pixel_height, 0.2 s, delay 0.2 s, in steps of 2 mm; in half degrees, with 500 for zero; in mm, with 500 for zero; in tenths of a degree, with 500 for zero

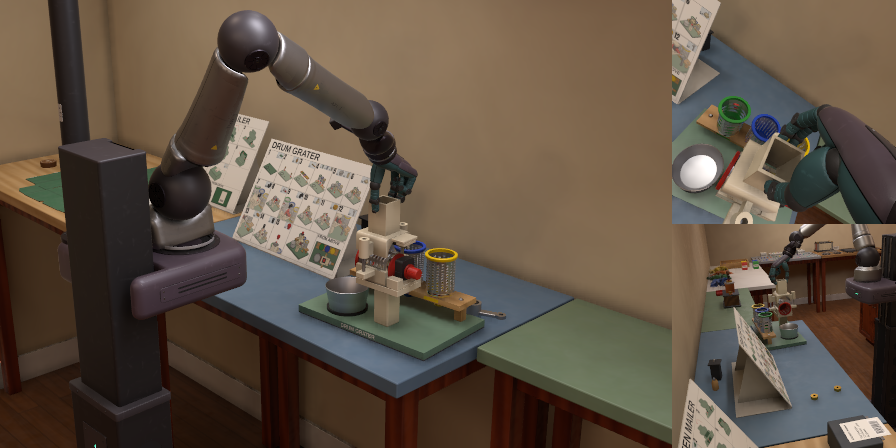R 102 586 1844, -12 99 10, 67 1 74, 42, tips 15 18 124, 24 75 125, 6 75 125, -10 43 56, -22 42 51. Base. Camera 1759, 0 32 95, 100 0 0

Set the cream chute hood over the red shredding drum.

R384208580500500500485t503529492i498485497m500486496r500499500l501499501 B500500500
